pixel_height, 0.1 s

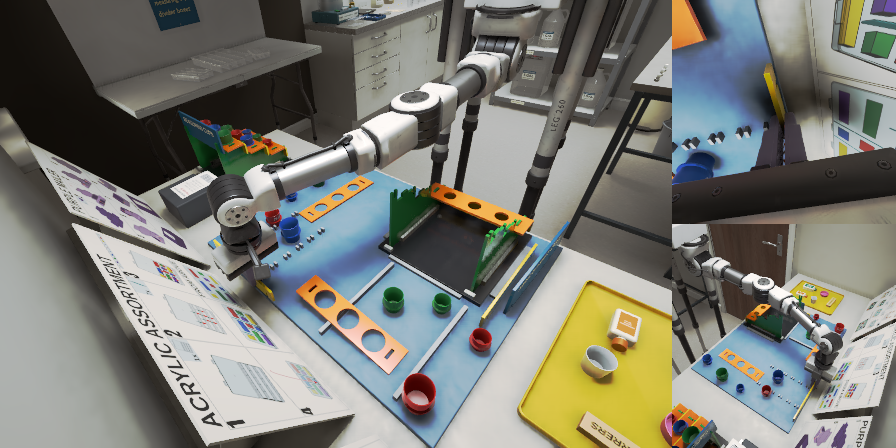R -218 517 441, -12 98 13, -71 0 -70, 4. Base. Camera 554, -6 66 75, 100 9 0

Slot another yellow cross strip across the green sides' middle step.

R252273050500500500496 B500500500
